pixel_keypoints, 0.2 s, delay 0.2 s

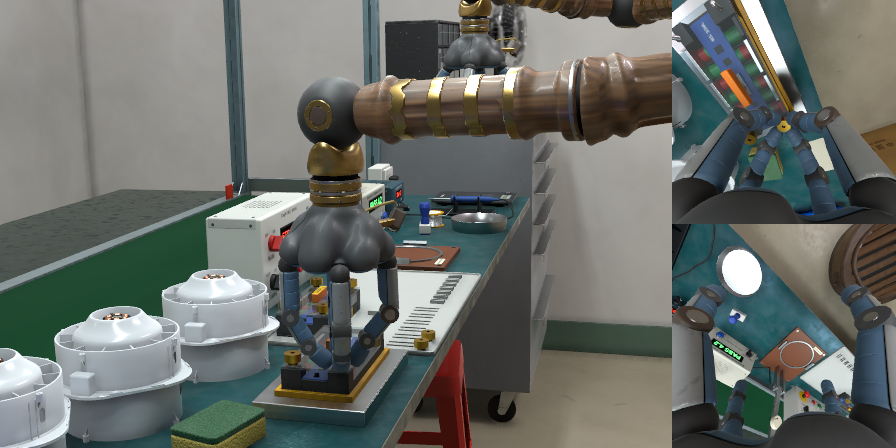R 299 -227 1976, 3 98 19, -32 18 -93, 195, tips 0 -110 179, 109 0 179, 0 109 179, -109 0 179. L 5 152 1086, 3 98 18, 100 -3 4, 15, tips 0 17 178, 18 -1 178, -1 -17 178, -16 1 178. Base. Camera 426, -3 -98 -18

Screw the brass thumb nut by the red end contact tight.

R637258500t500500500m500500500r500500500 L500542499509692493497687506t500492496i487502493m504514493r513498493 B500500500
